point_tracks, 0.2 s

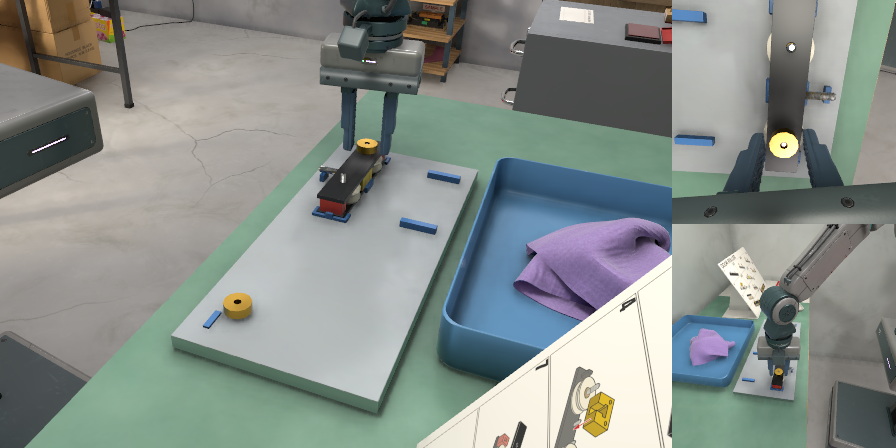R 38 -101 771, -3 84 55, -98 -14 16, 34. Camera 394, 3 -84 -55
0: (372.7, 41.4, 0.706)
1: (388.3, 142.6, 0.767)
2: (344.5, 137.1, 0.776)

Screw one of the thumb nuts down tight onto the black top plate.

0: (371.9, 41.5, 0.706)
1: (386.4, 137.6, 0.779)
2: (344.4, 142.1, 0.765)
